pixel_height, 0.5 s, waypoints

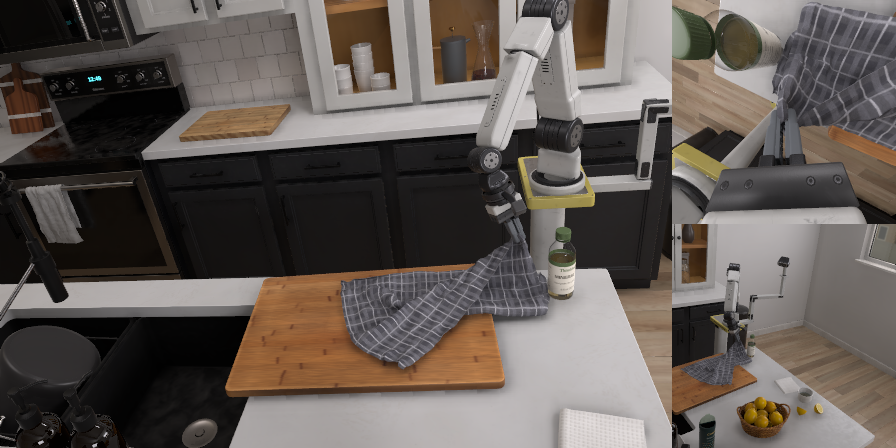R 299 689 1054, 32 92 -21, -92 24 -31, 3. Camera 819, -8 49 87, 99 16 0

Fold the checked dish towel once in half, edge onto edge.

R525255065497512489497
